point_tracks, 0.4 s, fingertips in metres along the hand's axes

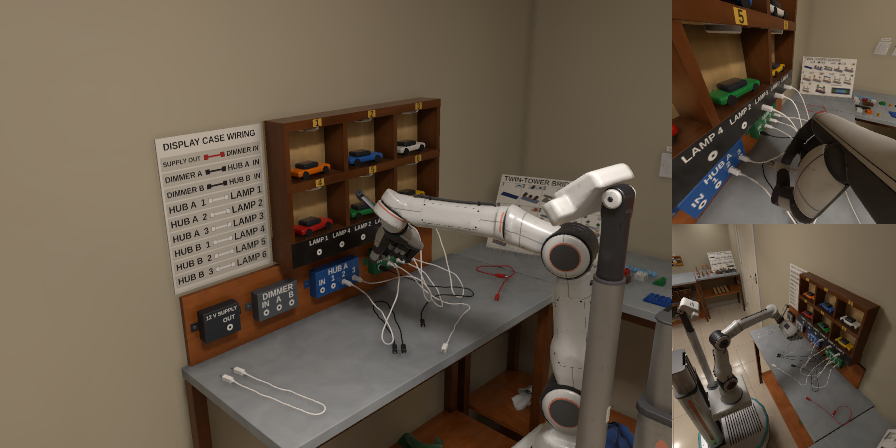R 126 102 1697, -37 71 60, 68 -23 70, 0, tips 25 52 154, 26 81 156, 9 64 89, -15 61 80, -31 59 72. Base. Camera 835, -4 -95 -31
0: (396.9, 229.0, 1.626)
1: (376.7, 259.6, 1.690)
2: (381.1, 257.7, 1.704)
3 thumb: (0.025, 0.052, 0.154)
4 index: (0.026, 0.081, 0.156)
5 middle: (0.009, 0.064, 0.089)
6 ring: (-0.015, 0.061, 0.080)
7 little: (-0.031, 0.059, 0.072)
base: (0.000, 0.000, 0.000)

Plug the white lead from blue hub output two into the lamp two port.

0: (391.7, 215.8, 1.687)
1: (374.5, 243.9, 1.763)
2: (379.5, 242.3, 1.774)
3 thumb: (0.027, 0.068, 0.146)
4 index: (0.029, 0.065, 0.147)
5 middle: (0.009, 0.064, 0.090)
6 ring: (-0.015, 0.061, 0.079)
7 little: (-0.030, 0.058, 0.073)
